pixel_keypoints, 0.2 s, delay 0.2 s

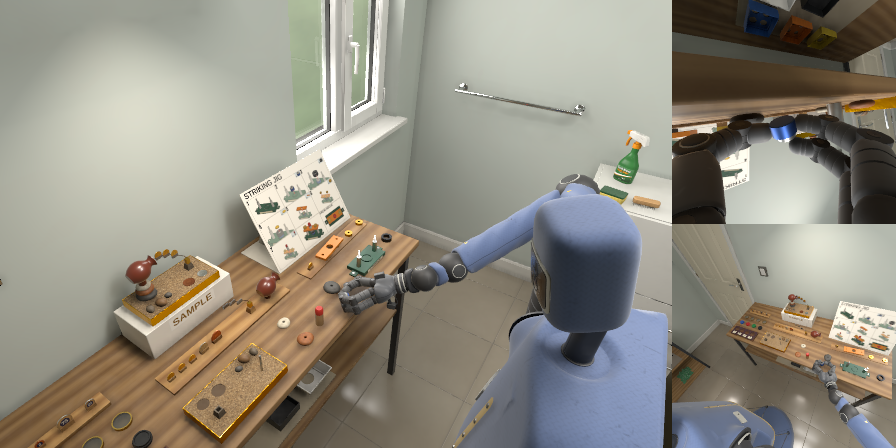R 17 227 1354, -94 25 25, -13 41 -90, 21, tips 0 -25 159, 15 21 160, -15 17 159. Base. Camera 995, 0 -82 -58

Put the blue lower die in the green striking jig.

R541595501505604496503611506t500504499i500495498m500500500
